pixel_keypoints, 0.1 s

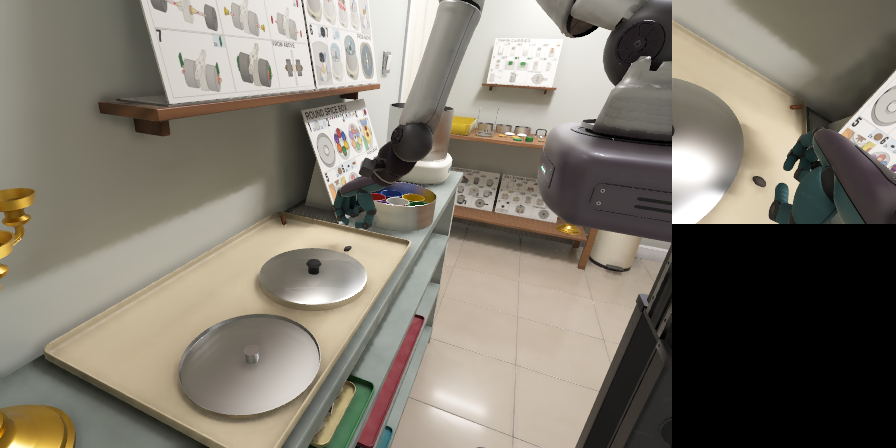R 37 8 845, -4 92 40, -77 -28 57, 8, tips 17 31 106, 18 63 108, 6 43 74, -10 40 66, -21 39 60. Base. Camera 400, 4 -92 -40

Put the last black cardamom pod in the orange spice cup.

R517429502519509502509504502t500500501i500501499m500500499r500500500l500500500 B500500500
